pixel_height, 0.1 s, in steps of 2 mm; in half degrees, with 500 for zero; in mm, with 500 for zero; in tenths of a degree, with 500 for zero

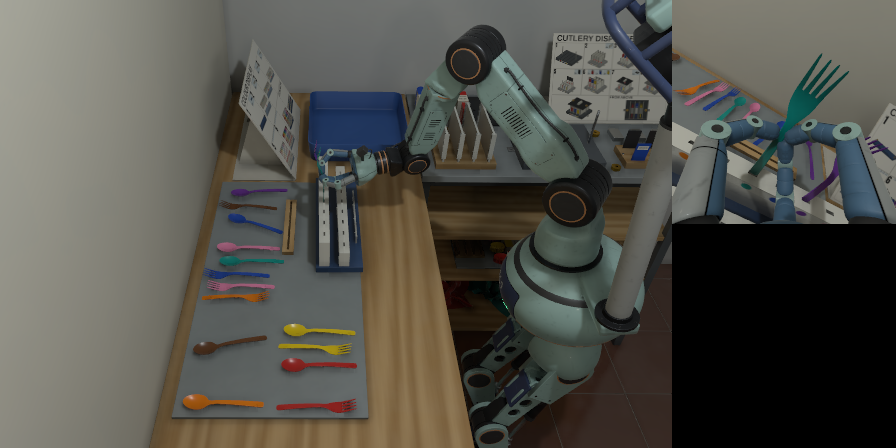R -27 936 1291, -98 15 -16, -16 2 99, 6, tips 0 -14 132, 7 6 129, -7 6 130. Base. Camera 1973, 1 65 76, 100 -2 0

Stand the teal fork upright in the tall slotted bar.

R318176517500500500494t500505496i498497498m502496497 B500500500
